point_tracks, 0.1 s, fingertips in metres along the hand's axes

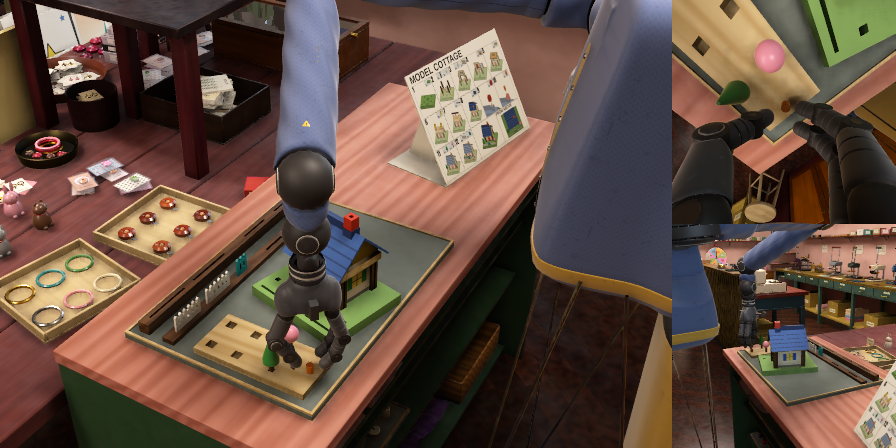R -46 228 1499, 0 82 57, 97 -14 20, 26, tips 0 -25 176, 15 23 178, -15 23 178. Camera 1107, 0 -82 -57
0: (307.1, 301.4, 1.431)
1: (295.4, 357.0, 1.495)
2: (321.1, 352.4, 1.504)
3 thumb: (0.000, -0.025, 0.176)
4 index: (0.015, 0.023, 0.178)
5 middle: (-0.015, 0.023, 0.178)

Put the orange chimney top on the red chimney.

0: (307.8, 304.9, 1.436)
1: (298.5, 360.3, 1.499)
2: (319.6, 356.4, 1.507)
3 thumb: (0.000, -0.021, 0.176)
4 index: (0.015, 0.019, 0.178)
5 middle: (-0.015, 0.019, 0.178)
